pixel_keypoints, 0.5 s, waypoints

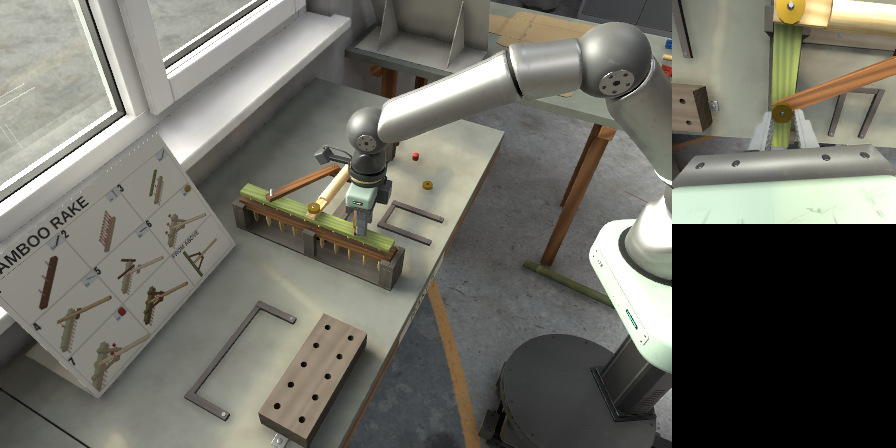R 56 -1 1036, 0 69 72, 32 -68 66, 27. Camera 878, 0 -69 -72

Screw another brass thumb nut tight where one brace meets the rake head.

R517428502513507504519486500
